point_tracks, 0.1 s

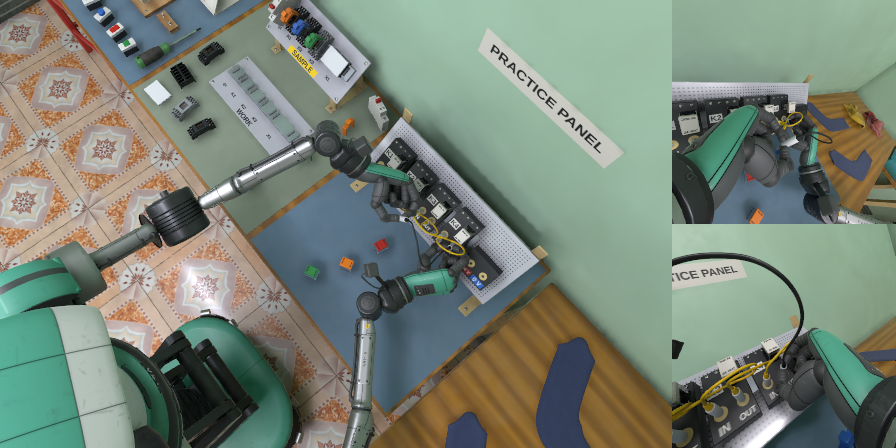R 249 44 1023, 52 -71 48, 80 20 -56, 0, tips 18 35 107, 19 56 109, 7 45 63, -10 43 56, -22 42 51. L 131 -3 953, 24 95 19, -89 29 -34, 0, tips 17 -35 106, 20 -55 108, 6 -45 63, -10 -43 56, -22 -42 51. Base. Camera 1125, 0 -30 -95
0: (428.7, 287.6, 0.965)
1: (448.1, 242.8, 1.029)
2: (457.0, 244.9, 1.018)
3: (0.018, 0.035, 0.107)
4: (0.019, 0.056, 0.109)
5: (0.007, 0.045, 0.063)
6: (-0.010, 0.043, 0.056)
7: (-0.022, 0.042, 0.051)
10: (387.9, 162.1, 0.930)
11: (396.8, 222.9, 0.950)
12: (405.4, 220.0, 0.956)
13: (0.017, -0.035, 0.106)
14: (0.020, -0.055, 0.108)
15: (0.006, -0.045, 0.063)
16: (-0.010, -0.043, 0.056)
17: (-0.022, -0.042, 0.051)
base: (0.000, 0.000, 0.000)

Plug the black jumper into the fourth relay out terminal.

0: (428.5, 287.3, 0.964)
1: (448.0, 242.6, 1.028)
2: (456.9, 244.7, 1.017)
3: (0.019, 0.048, 0.099)
4: (0.021, 0.045, 0.100)
5: (0.007, 0.044, 0.067)
6: (-0.010, 0.041, 0.059)
7: (-0.021, 0.041, 0.053)
10: (387.7, 162.1, 0.930)
11: (396.7, 222.9, 0.950)
12: (405.3, 220.0, 0.956)
13: (0.018, -0.039, 0.103)
14: (0.020, -0.049, 0.105)
15: (0.006, -0.044, 0.063)
17: (-0.021, -0.042, 0.051)
